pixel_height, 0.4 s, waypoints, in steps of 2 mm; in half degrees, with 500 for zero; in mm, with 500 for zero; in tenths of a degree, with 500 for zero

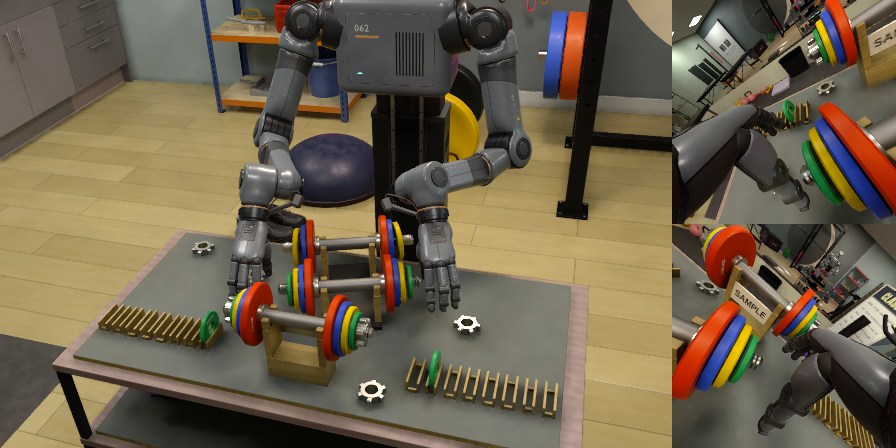R -213 863 1160, 0 100 -8, -21 -8 -97, 96, tips 17 -11 122, 29 105 124, 6 105 125, -18 105 121. L 143 863 1117, 1 100 -7, -9 7 99, 96, tips 16 11 122, 29 -105 124, 6 -105 125, -18 -105 121. Base. Camera 1727, -3 53 85, 100 6 0

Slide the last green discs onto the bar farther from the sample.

R211303422500526499499t499500500i500500500m500500500r500500500 L445326427500523501500t500499500i500500501m500500500r500501500 B500500500
